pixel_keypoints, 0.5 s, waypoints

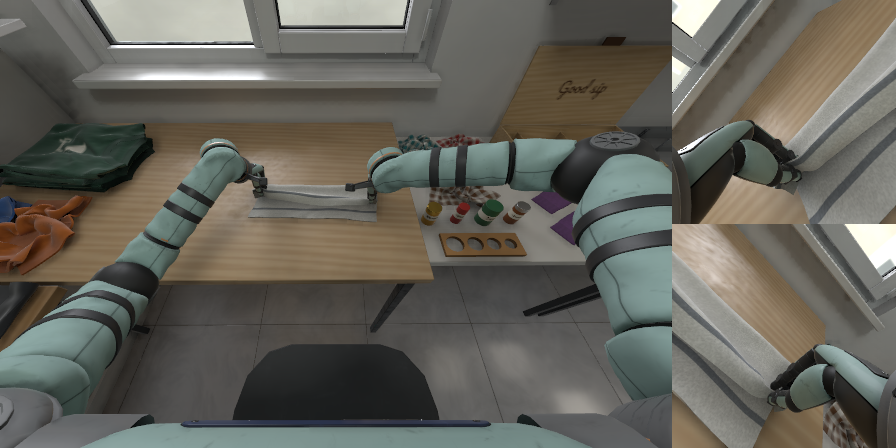R 102 -78 652, 0 60 80, 9 -79 60, 1, tips 12 29 106, 18 43 106, 3 43 106. L -223 -103 674, -1 60 80, -7 79 -60, 0, tips 13 -29 106, 23 -40 105, 7 -42 106. Base. Head 0 49. Camera 1381, 0 -58 -82

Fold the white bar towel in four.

R539422514533472515533468507t503525490i498485494m501494497 L414408510425458512426454504t502472489i493511495m497510495 B500500500 E499500
